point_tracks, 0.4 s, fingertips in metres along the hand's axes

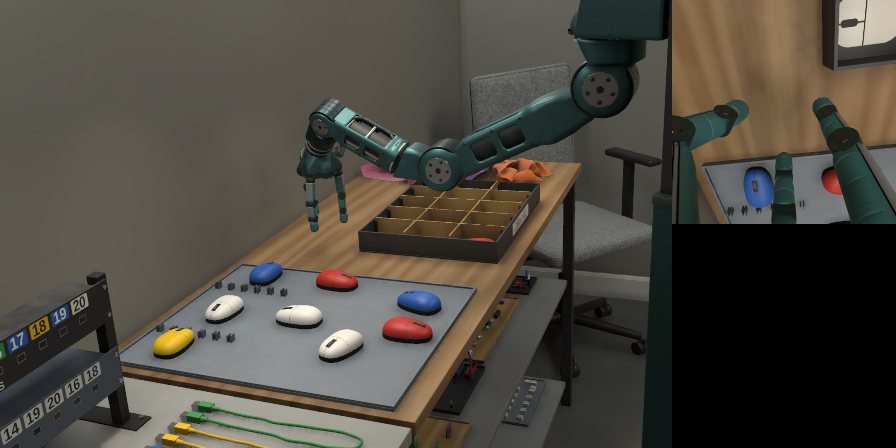R -25 -23 1925, 10 93 35, 49 26 -83, 70, tips 0 -45 153, 35 20 164, -38 22 164. Base. Camera 701, -7 -94 -32
0: (317.8, 161.4, 1.883)
1: (314.3, 207.9, 1.963)
2: (333.3, 217.9, 1.888)
3 thumb: (0.000, -0.045, 0.153)
4 index: (0.035, 0.020, 0.164)
5 middle: (-0.038, 0.022, 0.164)
base: (0.000, 0.000, 0.000)

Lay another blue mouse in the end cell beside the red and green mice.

0: (284.2, 176.1, 1.807)
1: (271.6, 224.8, 1.877)
2: (303.2, 233.5, 1.825)
3 thumb: (0.000, -0.044, 0.153)
5 middle: (-0.039, 0.022, 0.164)
